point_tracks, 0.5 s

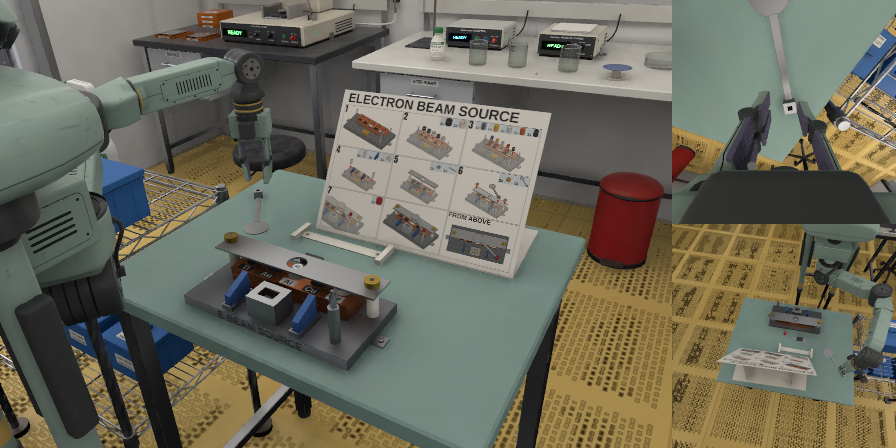R -183 -119 1305, 5 87 48, -99 0 12, 35. Base. Camera 595, -5 -87 -49
0: (249.8, 122.4, 1.247)
1: (267.9, 171.9, 1.301)
2: (244.9, 172.1, 1.308)
base: (0.000, 0.000, 0.000)

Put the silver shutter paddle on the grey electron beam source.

0: (247.3, 128.5, 1.275)
1: (265.4, 175.6, 1.335)
2: (242.3, 177.5, 1.332)
